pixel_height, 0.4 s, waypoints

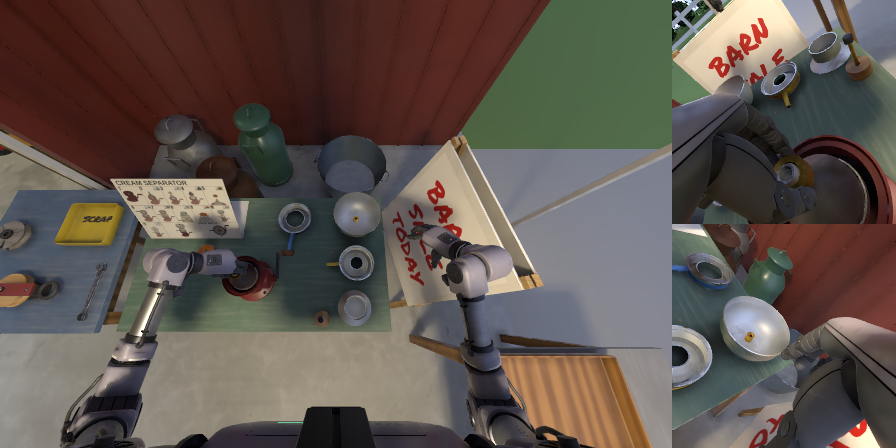R 279 702 185, 0 100 0, -50 0 87, 96, tips 15 -12 123, 26 105 124, 5 106 125, -16 106 122, -40 102 103. L -349 779 127, 0 100 1, -98 0 -19, 30, tips 25 -24 124, 23 -71 125, 5 -67 125, -12 -42 56, -27 -39 51. Base. Head 0 69. Camera 987, 0 93 36, 100 0 0

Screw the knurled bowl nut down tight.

R422249285t500500500i500500500m500500500r500500500 L234272208499501500499t500501500i500499500m500499500r500500500l500500500 B500500500 E499500
